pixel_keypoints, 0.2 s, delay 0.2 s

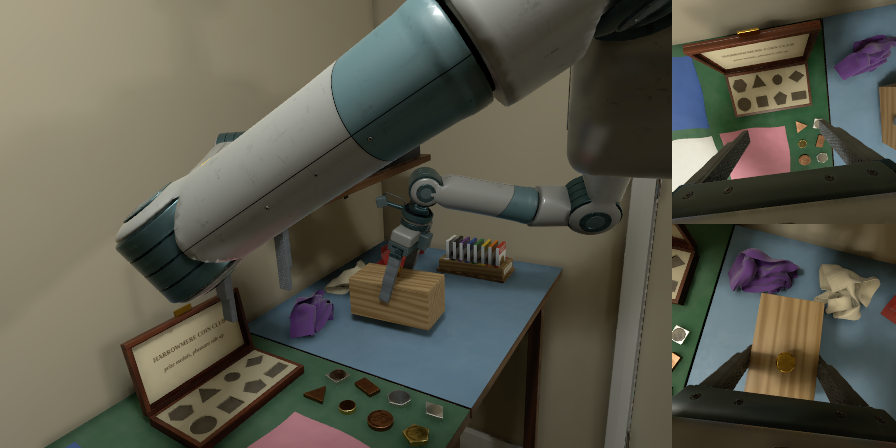R 142 146 1154, -19 87 45, 52 -30 80, 103. L -137 131 871, 8 95 29, 60 -28 75, 128. Base. Camera 589, -8 -95 -30

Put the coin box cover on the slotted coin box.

R591483533568560537586536527 L414513500 B500500500
